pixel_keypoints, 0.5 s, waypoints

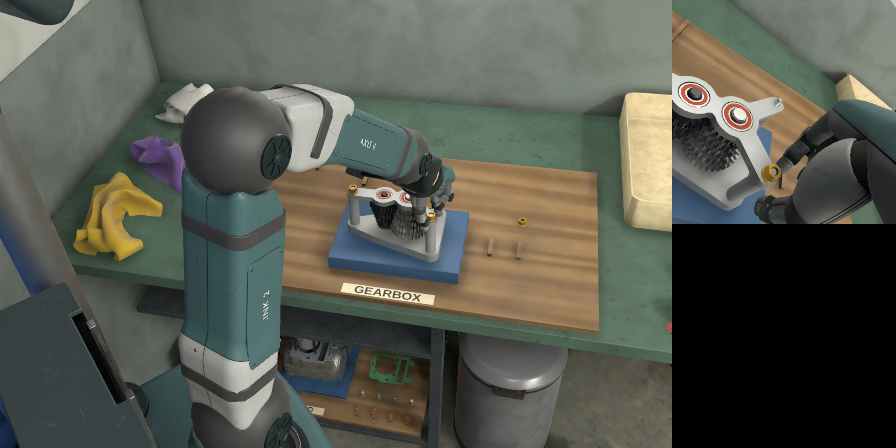R 155 -10 1170, 7 74 67, 56 -59 58, 14, tips 15 28 124, 15 71 126, 6 43 74. Base. Camera 930, -7 -74 -67

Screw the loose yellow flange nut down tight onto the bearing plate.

R606399503599494503607478501t500500500i500495499m500500499 B500500500
